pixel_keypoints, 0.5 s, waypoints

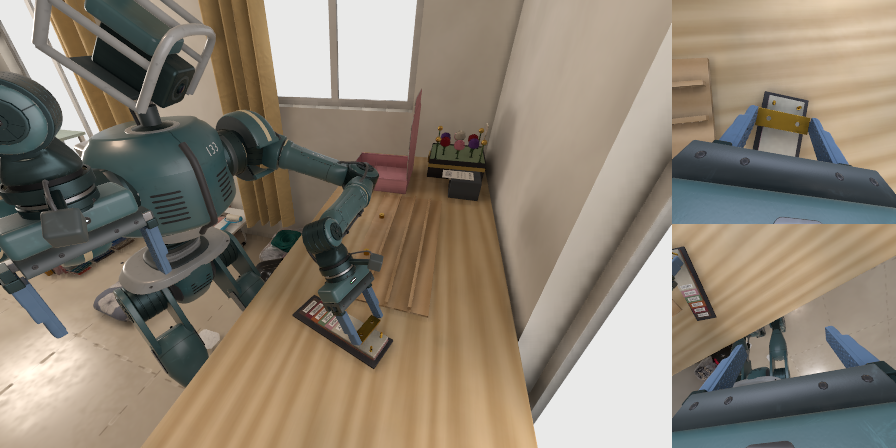R -270 82 365, 3 84 54, -57 46 -68, 110. L 62 207 612, 42 88 20, -61 44 -65, 71. Base. Camera 563, -3 -84 -54

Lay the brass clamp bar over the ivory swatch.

L514586481526684485549641480
